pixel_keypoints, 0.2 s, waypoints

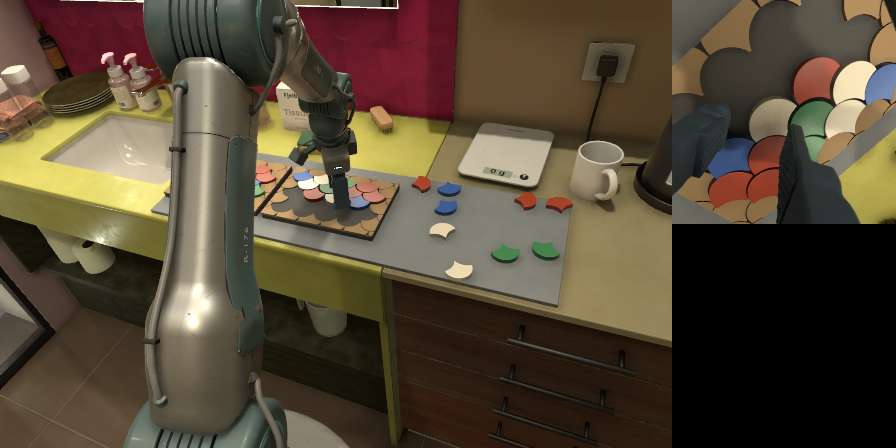R 2 -84 1020, 8 54 84, -18 -82 55, 44. Base. Camera 1500, -12 -74 -67

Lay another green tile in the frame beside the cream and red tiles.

R528388471534467472529430474 B500500500
